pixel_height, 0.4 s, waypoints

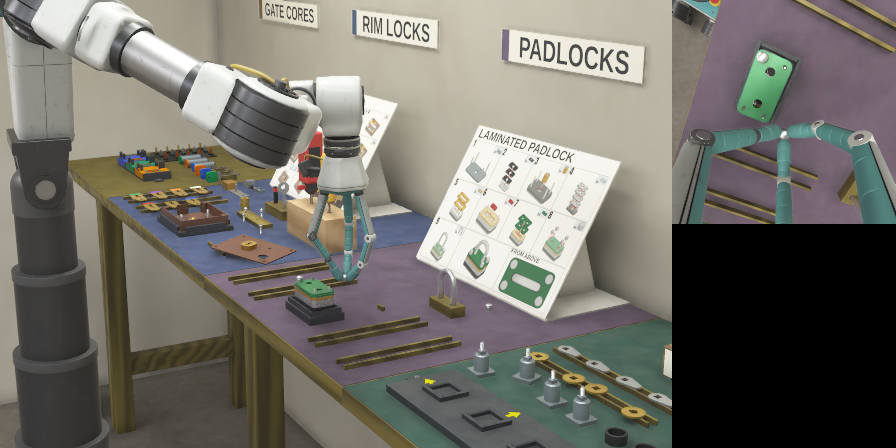R 10 552 1703, 2 100 0, 93 -2 35, 7, tips 0 -10 199, 9 5 199, -8 5 199. Base. Camera 628, 0 26 96, 100 1 0

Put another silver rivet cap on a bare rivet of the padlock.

R314276078500489501493t500505499i492495497m508496497 B500500500
